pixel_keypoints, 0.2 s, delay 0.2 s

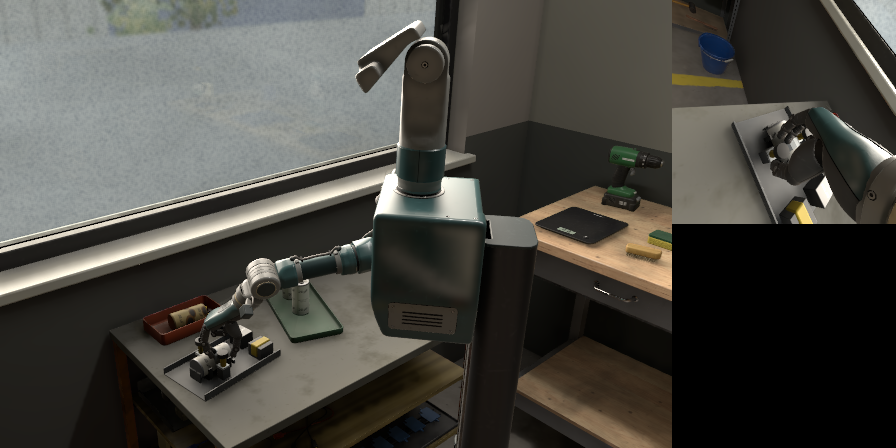R -271 305 1565, 0 91 41, -100 -3 8, 35, tips 15 22 124, 24 72 125, 7 72 125, -10 41 65, -22 39 59. Base. Camera 1800, 1 -92 -39

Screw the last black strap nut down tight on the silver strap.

R383621503399681513374692492t500500500i500501501m500500499r500500500l500500500 B500500500
